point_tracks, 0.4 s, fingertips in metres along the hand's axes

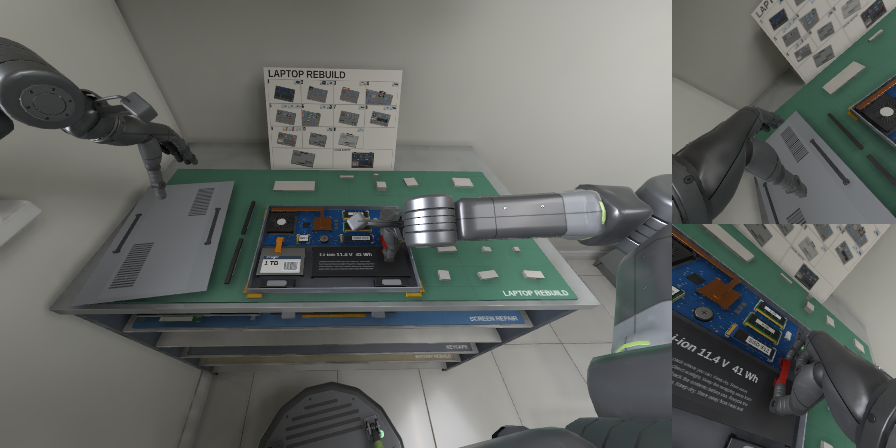R 116 50 540, -3 67 74, 2 -74 67, 24, tips 16 20 107, 17 74 108, 6 45 64, -10 42 58, -22 41 52. L -330 -102 467, -3 67 74, -6 74 -67, 96, tips 15 12 123, 21 -106 124, 4 -106 125, -13 -107 122, -28 -104 102. Base. Head -11 41. Camera 458, 2 -67 -74
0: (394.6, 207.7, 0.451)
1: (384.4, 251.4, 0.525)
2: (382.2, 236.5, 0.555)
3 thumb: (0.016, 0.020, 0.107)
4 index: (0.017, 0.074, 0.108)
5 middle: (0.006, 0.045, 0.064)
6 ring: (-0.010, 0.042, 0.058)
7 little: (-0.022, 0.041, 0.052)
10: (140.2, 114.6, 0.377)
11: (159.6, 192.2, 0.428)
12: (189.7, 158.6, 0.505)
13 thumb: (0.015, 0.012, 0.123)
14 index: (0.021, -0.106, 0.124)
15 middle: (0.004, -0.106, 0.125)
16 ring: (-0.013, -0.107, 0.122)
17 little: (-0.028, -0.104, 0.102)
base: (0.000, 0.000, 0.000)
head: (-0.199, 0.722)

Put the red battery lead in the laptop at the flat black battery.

0: (394.5, 209.1, 0.453)
1: (384.0, 249.8, 0.532)
2: (382.5, 240.0, 0.552)
3 thumb: (0.016, 0.023, 0.105)
4 index: (0.017, 0.069, 0.107)
7 little: (-0.021, 0.040, 0.053)
